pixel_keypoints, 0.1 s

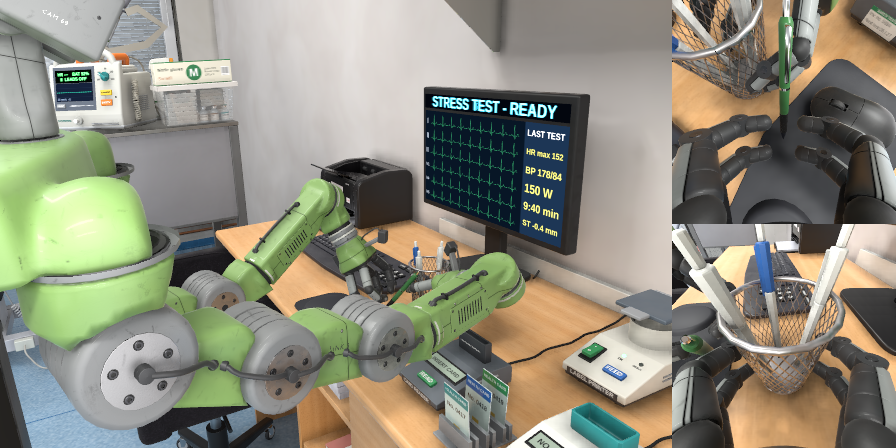R 204 149 1157, -29 21 93, 93 -15 32, 72, tips 18 -45 147, 18 43 146, -18 41 147, -18 -43 147. L 100 164 1146, 52 85 5, -41 29 -87, 24, tips 18 20 131, 18 -20 131, -18 -20 130, -18 20 130. Camera 544, -5 -95 -30

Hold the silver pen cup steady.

R621594500577607502609597498t500509500i500486499m500487498r500514499 L521547498546627496554611501t500500500i500499500m500500500r500500500
